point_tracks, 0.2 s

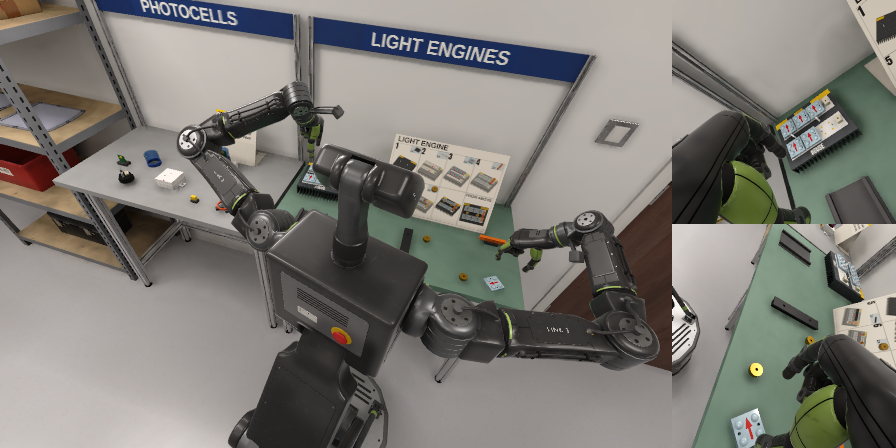R 521 114 942, -6 71 70, -86 -40 33, 41, tips 15 9 125, 15 85 125, 6 44 74, -10 40 66, -22 39 60. L -66 -239 1001, -5 71 70, -24 67 -70, 36, tips 15 -12 124, 15 -82 125, 6 -43 74, -10 -40 66, -22 -39 59. Base. Camera 870, 5 -71 -70
0: (531.2, 233.5, 0.858)
1: (522.3, 266.1, 0.932)
2: (500.8, 257.1, 0.952)
3: (0.015, 0.009, 0.125)
4: (0.015, 0.085, 0.125)
5: (0.006, 0.044, 0.074)
6: (-0.010, 0.040, 0.066)
7: (-0.022, 0.039, 0.060)
10: (314.3, 110.0, 0.917)
11: (311.4, 151.3, 0.981)
12: (316.5, 142.4, 1.021)
13: (0.015, -0.012, 0.124)
14: (0.015, -0.082, 0.125)
15: (0.006, -0.043, 0.074)
16: (-0.010, -0.040, 0.066)
17: (-0.022, -0.039, 0.059)
base: (0.000, 0.000, 0.000)

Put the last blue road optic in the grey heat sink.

0: (525.6, 238.1, 0.887)
1: (517.8, 267.3, 0.966)
2: (496.7, 262.3, 0.976)
3: (0.015, 0.008, 0.125)
6: (-0.010, 0.040, 0.065)
7: (-0.021, 0.039, 0.060)
14: (0.015, -0.081, 0.125)
15: (0.006, -0.044, 0.074)
17: (-0.021, -0.039, 0.060)
